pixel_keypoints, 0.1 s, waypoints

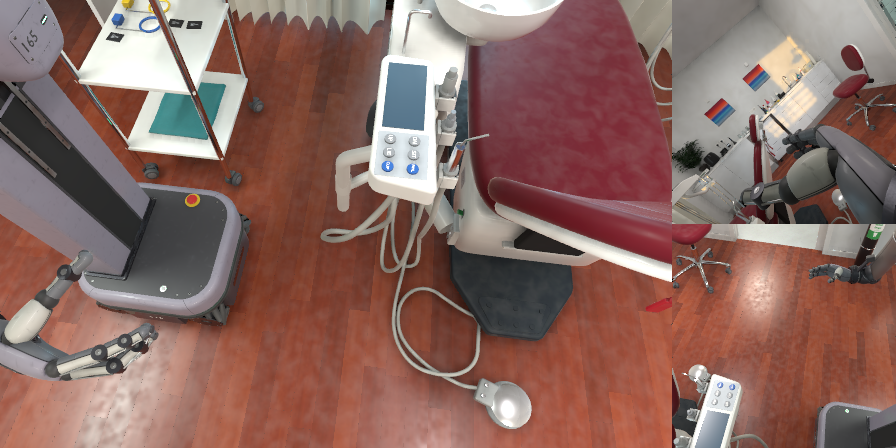R -206 69 385, 75 -62 25, 66 71 -23, 73, tips 24 -3 105, 18 85 105, 3 80 106, -11 82 103. Camera 1411, 0 -44 -90

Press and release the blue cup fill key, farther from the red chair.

R154750501262579489292644513t508530499i503487502m499487499r497487501
